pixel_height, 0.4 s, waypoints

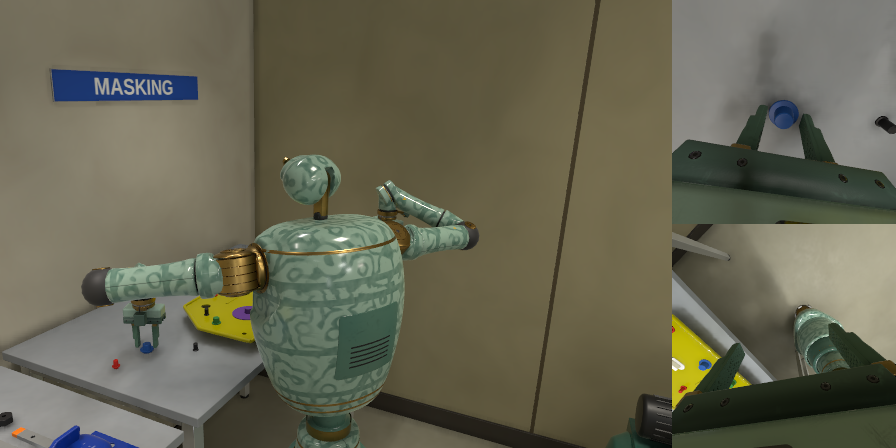R 192 553 1705, 1 100 -1, 72 -1 -69, 110. L -547 766 1401, 1 100 0, 100 -1 0, 43. Base. Camera 794, 1 26 97, 100 -3 0

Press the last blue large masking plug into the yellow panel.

R384251242500500500500 L146342028500500499457 B500500500
